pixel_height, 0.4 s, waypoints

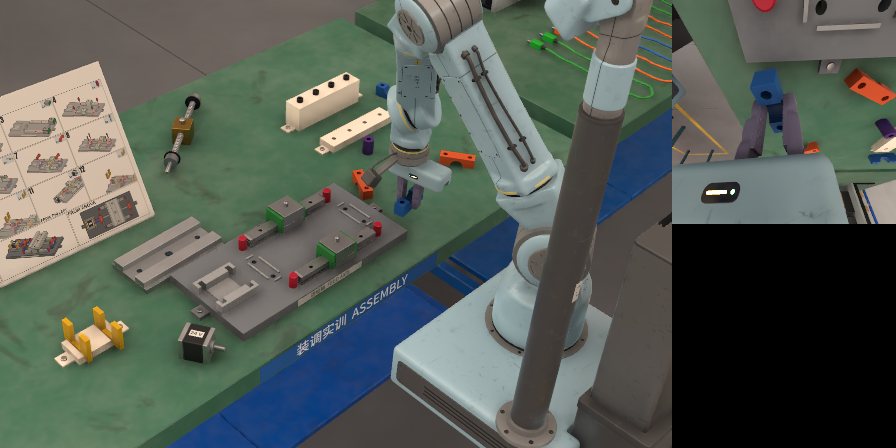R 175 1159 1505, 0 100 1, -82 -1 57, 19. Base. Camera 1217, 3 63 77, 100 -4 0

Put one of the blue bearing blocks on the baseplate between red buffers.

R383190073500436500481 B500500500
